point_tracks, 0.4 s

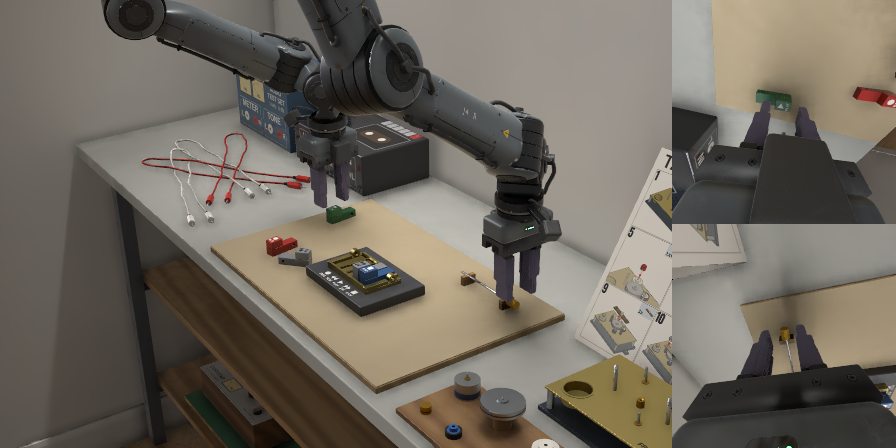R 270 94 1540, 5 90 43, -86 26 -45, 35. L -8 -51 1870, 5 91 42, -80 29 -52, 38. Base. Camera 807, -5 -90 -42
0: (517.4, 213.3, 1.489)
1: (529.3, 281.0, 1.552)
2: (500.9, 291.4, 1.528)
10: (327.1, 132.8, 1.819)
11: (317.5, 199.4, 1.855)
12: (343.1, 190.8, 1.885)
base: (0.000, 0.000, 0.000)

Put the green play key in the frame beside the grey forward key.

0: (517.4, 213.3, 1.489)
1: (529.3, 281.1, 1.552)
2: (500.9, 291.4, 1.528)
10: (327.0, 134.1, 1.822)
11: (317.4, 200.6, 1.858)
12: (343.0, 191.9, 1.888)
